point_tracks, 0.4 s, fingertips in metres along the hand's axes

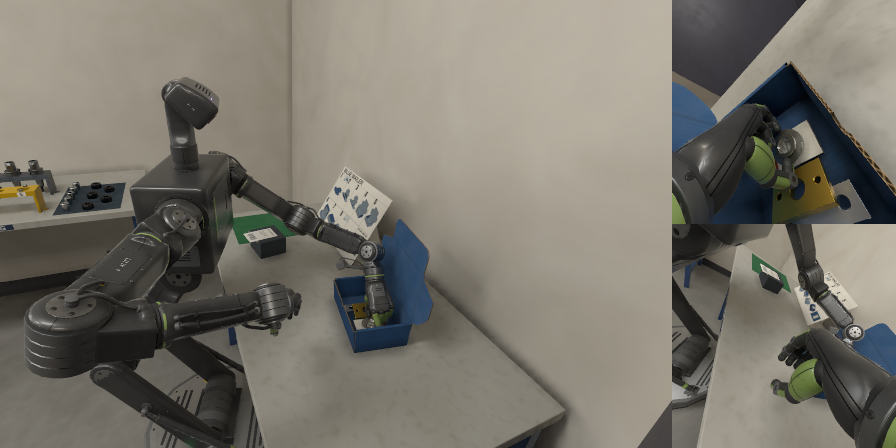R -142 238 848, -6 80 60, 4 -60 80, 31, tips 15 24 124, 21 70 125, 4 70 125, -12 70 122, -28 72 109. L 109 307 1074, -5 90 44, -23 -44 87, 28, tips 15 -17 107, 16 -77 108, 6 -43 73, -10 -41 62, -22 -40 56. Base. Camera 1569, 5 -89 -45
0: (273.6, 287.7, 0.776)
1: (274.0, 331.1, 0.828)
2: (277.7, 313.5, 0.869)
3 thumb: (0.015, 0.024, 0.124)
4 index: (0.021, 0.070, 0.125)
5 middle: (0.004, 0.070, 0.125)
6 ring: (-0.012, 0.070, 0.122)
7 little: (-0.028, 0.072, 0.109)
10: (374.9, 292.1, 1.021)
11: (368.4, 318.6, 1.095)
12: (373.4, 329.6, 1.053)
13 thumb: (0.015, -0.017, 0.107)
14 index: (0.016, -0.077, 0.108)
15 middle: (0.006, -0.043, 0.073)
16 ring: (-0.010, -0.041, 0.062)
17 little: (-0.022, -0.040, 0.056)
base: (0.000, 0.000, 0.000)

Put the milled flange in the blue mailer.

0: (273.7, 287.7, 0.777)
1: (274.0, 331.0, 0.828)
2: (277.7, 313.6, 0.869)
5 middle: (0.004, 0.071, 0.125)
10: (376.9, 277.5, 0.998)
11: (370.5, 306.4, 1.069)
12: (374.9, 315.4, 1.033)
13 thumb: (0.016, -0.021, 0.106)
14 index: (0.017, -0.074, 0.107)
15 middle: (0.006, -0.043, 0.074)
16 ring: (-0.010, -0.041, 0.064)
17 little: (-0.021, -0.039, 0.059)
